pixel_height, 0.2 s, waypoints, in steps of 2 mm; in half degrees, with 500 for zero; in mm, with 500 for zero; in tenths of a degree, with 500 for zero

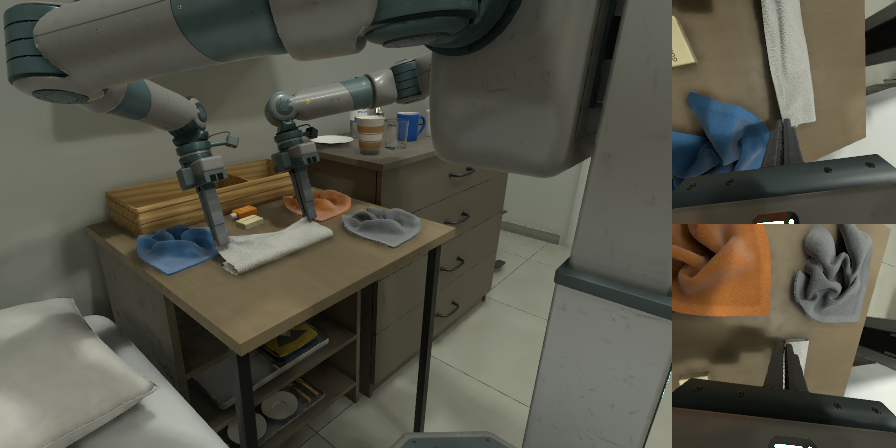R -67 356 967, 25 94 -24, 64 -34 -69, 4. L -243 353 809, 25 94 -24, 64 -34 -69, 2. Base. Camera 1160, 0 37 93, 100 1 0

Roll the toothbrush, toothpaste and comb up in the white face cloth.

R308219395498500498501 L221247395498500498502 B500500500
